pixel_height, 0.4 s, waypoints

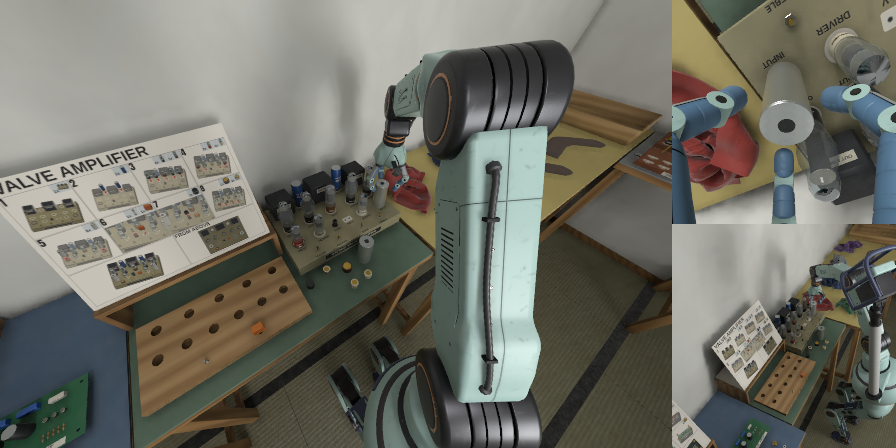R 155 478 573, -2 100 2, -89 -2 46, 64, tips 0 -40 146, 34 20 146, -35 20 146. Base. Camera 629, 0 77 64, 100 0 0

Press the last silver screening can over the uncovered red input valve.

R382180185500496499499t500500500i500500500m500500500 B500500500
